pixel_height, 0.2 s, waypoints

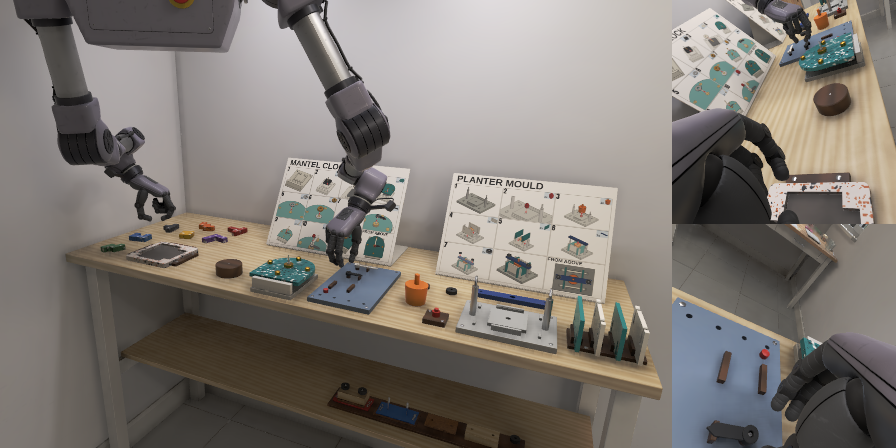R 34 450 1184, -2 100 -2, -71 -3 -70, 30, tips 15 22 125, 22 67 126, 5 67 125, -11 40 66, -27 38 59. L -508 396 1323, 6 99 -14, -99 4 -12, 14, tips 15 -26 109, 23 -67 110, 5 -43 74, -11 -40 66, -27 -38 59. Base. Camera 511, 1 28 96, 100 -2 0

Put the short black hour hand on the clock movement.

R349261056501497498490t500506499i500498499m500498499r500500499l500500500 L156220115500500500501t500500500i500500500m500500500r500500499l500500500 B500500500
